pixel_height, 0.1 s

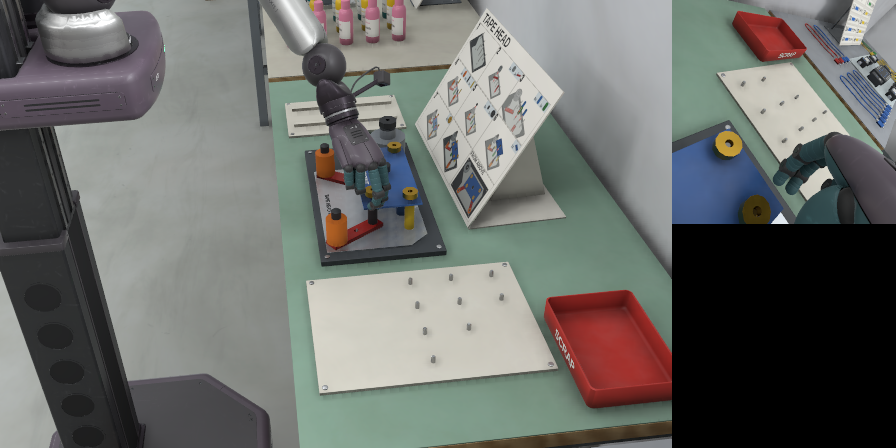R 31 752 1162, 0 100 -1, 50 -1 -87, 38, tips 16 20 125, 23 74 126, 6 74 126, -10 40 66, -21 39 59. Base. Camera 845, -2 57 82, 100 3 0

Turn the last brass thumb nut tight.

R371192093500500500499t500500500m500500500r500500500l500500500 B500500500
